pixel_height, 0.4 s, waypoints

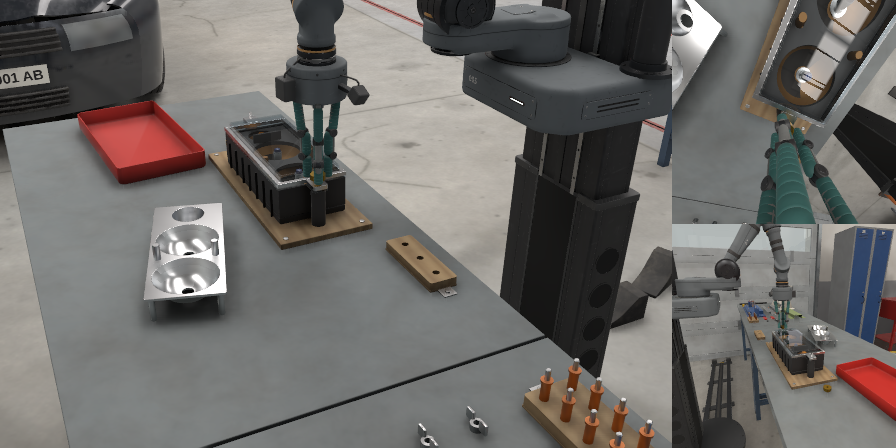R -34 551 1198, -1 100 -1, -6 1 100, 25. Base. Camera 667, 0 48 88, 100 0 0

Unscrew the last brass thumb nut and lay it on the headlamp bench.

R316170116501389501492 B500501500
